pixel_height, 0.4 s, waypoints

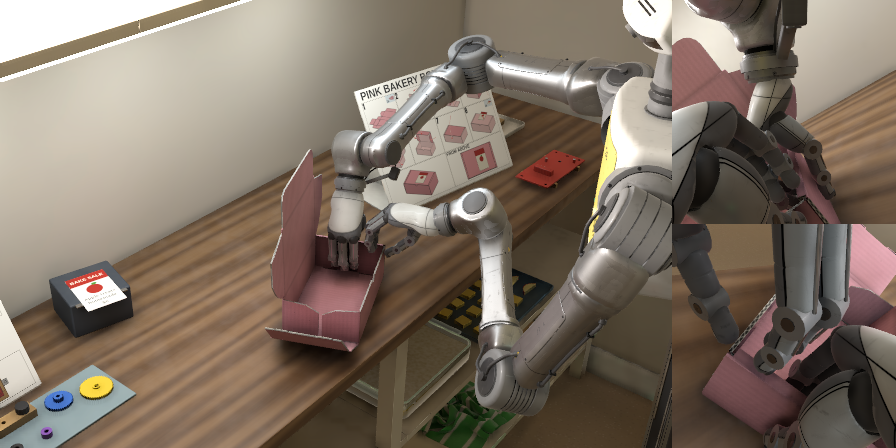R 50 1033 1566, 3 99 13, -22 13 -97, 5, tips 17 41 134, 25 61 135, 7 62 135, -11 62 130. L 113 979 1538, -45 88 16, 83 48 -28, 18, tips 16 -34 134, 25 -70 136, 7 -67 135, -11 -67 132. Base. Camera 1063, 1 52 86, 100 -2 0

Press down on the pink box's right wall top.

R351259030500500500496t496507498i500498499m499498499r500502501 L382251069498500498486t500500500i499511498 B500500500
